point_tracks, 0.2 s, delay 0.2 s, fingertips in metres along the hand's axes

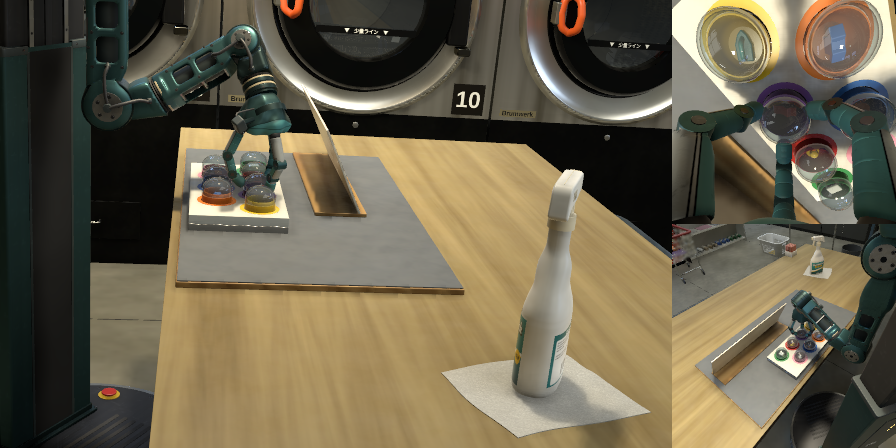R -139 -80 1802, -8 95 31, -60 -30 74, 46, tips 0 -32 151, 29 17 151, -25 15 150. Base. Camera 560, 8 -95 -31
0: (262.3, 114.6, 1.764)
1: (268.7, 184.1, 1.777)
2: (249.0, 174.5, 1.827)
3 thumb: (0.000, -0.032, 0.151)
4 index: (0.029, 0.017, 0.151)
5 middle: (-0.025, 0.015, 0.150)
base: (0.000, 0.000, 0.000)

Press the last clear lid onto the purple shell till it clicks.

0: (262.5, 112.5, 1.765)
1: (266.2, 181.0, 1.783)
2: (251.0, 173.7, 1.821)
3 thumb: (0.000, -0.010, 0.143)
4 index: (0.002, -0.002, 0.137)
5 middle: (0.001, 0.000, 0.137)
